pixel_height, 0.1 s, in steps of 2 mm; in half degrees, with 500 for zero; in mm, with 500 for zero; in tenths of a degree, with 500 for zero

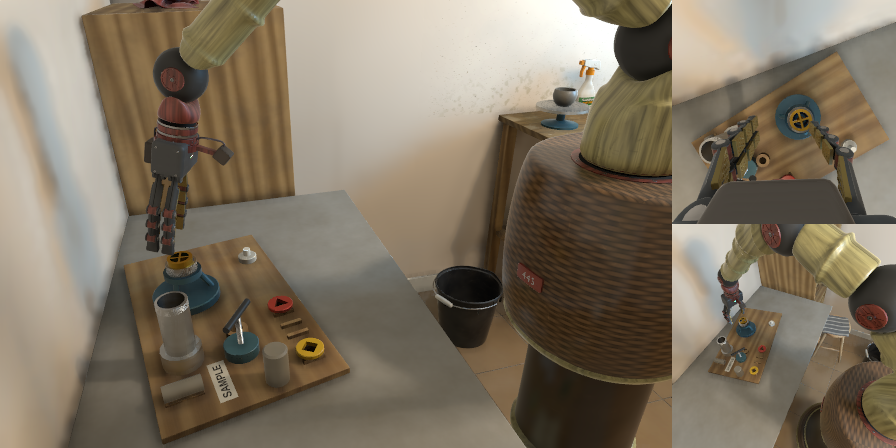R -304 409 773, -23 97 -2, 4 3 100, 82. Base. Camera 1441, -1 46 89, 100 2 0

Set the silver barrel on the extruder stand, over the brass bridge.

R166231523497511511500 B500500500
